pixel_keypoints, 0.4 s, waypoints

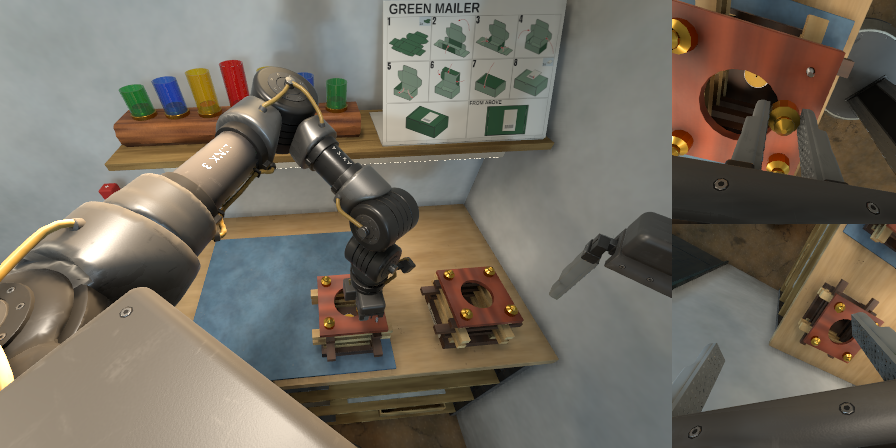R 319 108 309, 0 70 72, -73 -49 47, 110. L 59 190 617, -1 67 74, 13 73 -67, 25. Base. Head 32 46. Camera 765, 0 -70 -72

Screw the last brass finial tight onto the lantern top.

R875544501 L540588490536643491533621483 B500500500
